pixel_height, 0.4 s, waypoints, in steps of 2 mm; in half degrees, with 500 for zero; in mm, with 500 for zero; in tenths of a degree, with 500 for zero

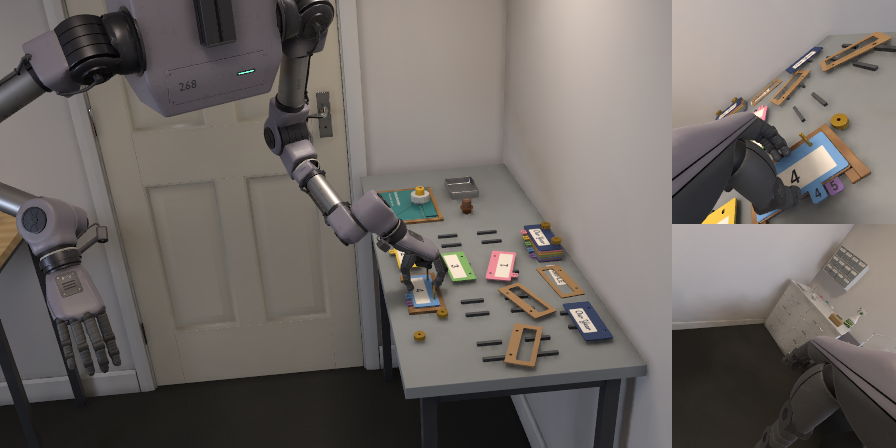R -449 681 981, 0 100 0, 53 0 -85, 96, tips 15 -12 123, 26 105 124, 5 106 125, -16 106 122, -40 102 103. L 131 884 1429, 0 100 0, -100 0 -8, 41, tips 14 -19 125, 23 -74 125, 5 -76 125, -12 -43 57, -28 -40 52. Base. Camera 1709, -4 45 89, 100 8 0

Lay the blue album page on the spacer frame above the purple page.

L422283413500501500511t501506500i501494500m500496500r500502509l501502507 B500500500
